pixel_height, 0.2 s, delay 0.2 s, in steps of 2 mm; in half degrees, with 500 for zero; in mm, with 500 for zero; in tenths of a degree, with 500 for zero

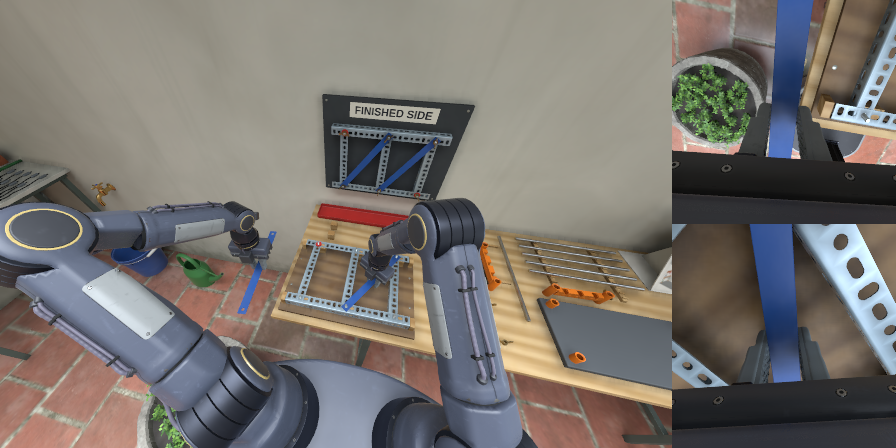R 139 753 412, -1 100 0, 70 0 -72, 24. L -253 631 404, 0 100 0, 99 0 -10, 24. Base. Camera 1593, 0 73 68, 100 0 0

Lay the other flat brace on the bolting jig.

R372281419500500500476 L258264481500500500476 B500500500
